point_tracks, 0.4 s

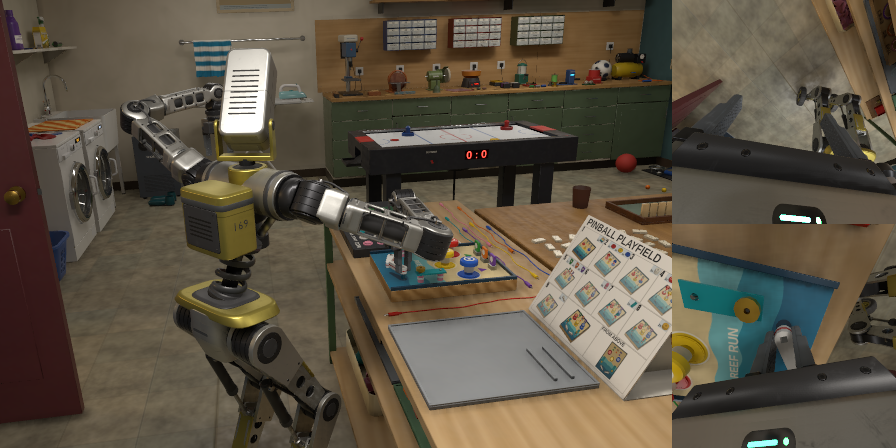R 199 129 1705, 3 95 31, -84 19 -51, 23. L -401 -241 1981, 3 95 32, 75 19 -63, 110. Base. Camera 748, -3 -95 -32
0: (402.2, 228.3, 1.667)
1: (407.6, 265.0, 1.716)
2: (396.4, 268.3, 1.694)
10: (215.3, 118.2, 1.943)
11: (230.8, 155.3, 1.940)
12: (207.1, 151.2, 2.022)
base: (0.000, 0.000, 0.000)

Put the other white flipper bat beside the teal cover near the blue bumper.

0: (402.2, 234.7, 1.673)
1: (406.6, 271.3, 1.720)
2: (397.3, 274.1, 1.702)
10: (215.3, 118.2, 1.943)
11: (230.8, 155.3, 1.940)
12: (207.1, 151.1, 2.022)
